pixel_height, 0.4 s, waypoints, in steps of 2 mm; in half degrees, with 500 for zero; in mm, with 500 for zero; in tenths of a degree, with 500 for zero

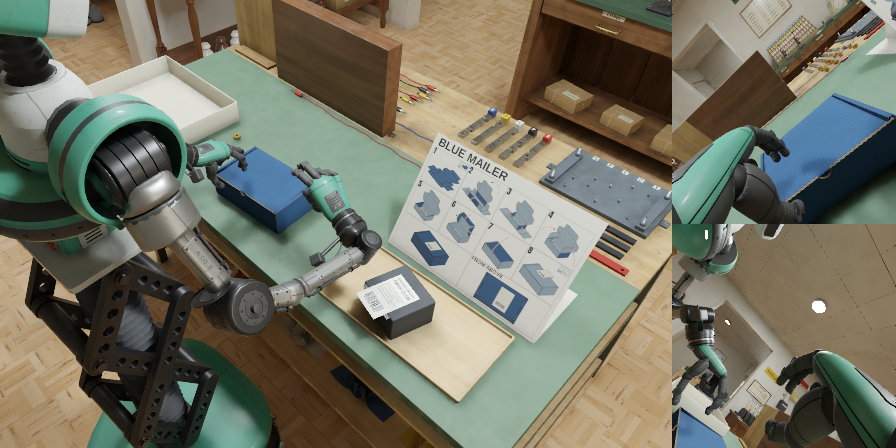R -76 825 960, -50 31 81, -28 -94 19, 43, tips 15 17 125, 24 75 126, 6 74 125, -10 41 66, -21 39 60. L -271 917 1096, 22 95 24, -69 32 -65, 57, tips 15 -12 124, 24 -84 125, 6 -85 125, -9 -40 66, -21 -39 59. Base. Camera 1847, 0 71 71, 100 0 0

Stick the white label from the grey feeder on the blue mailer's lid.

R315208510476536505489t500508499i500492500m500494500r500500499l500500500 L219156478498539508480t500485499i499512500m500513499r500500500l499500500 B500500500
